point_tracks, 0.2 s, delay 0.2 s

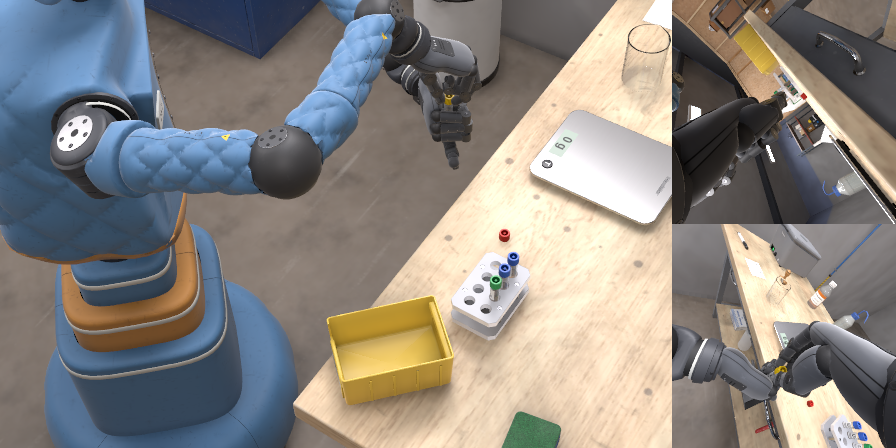R 176 -204 1758, 8 62 78, 98 -17 4, 6, tips 17 34 123, 25 58 124, 6 57 123, -14 43 56. L 244 -152 1799, 92 25 -29, 38 -74 55, 0, tips 57 -99 78, 25 -46 56, 6 -44 53, -14 -44 55. Camera 1409, -7 -62 -78
0: (447.5, 35.9, 1.664)
1: (439.1, 94.8, 1.757)
2: (455.6, 91.9, 1.758)
3: (0.017, 0.034, 0.123)
4: (0.025, 0.058, 0.124)
5: (0.006, 0.057, 0.123)
6: (-0.014, 0.043, 0.056)
10: (416.2, 111.6, 1.833)
11: (488.7, 124.1, 1.804)
12: (484.9, 132.8, 1.793)
13: (0.057, -0.099, 0.078)
14: (0.025, -0.046, 0.056)
15: (0.006, -0.044, 0.053)
16: (-0.014, -0.044, 0.055)

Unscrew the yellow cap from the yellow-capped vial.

0: (447.7, 36.0, 1.664)
1: (441.1, 94.5, 1.757)
2: (453.6, 92.3, 1.758)
3: (0.018, 0.063, 0.110)
4: (0.024, 0.041, 0.117)
5: (0.006, 0.043, 0.116)
6: (-0.013, 0.043, 0.057)
10: (416.1, 111.6, 1.834)
11: (488.5, 124.1, 1.804)
12: (484.7, 132.7, 1.793)
13: (0.078, -0.085, 0.079)
14: (0.025, -0.046, 0.054)
15: (0.006, -0.045, 0.050)
16: (-0.014, -0.045, 0.052)
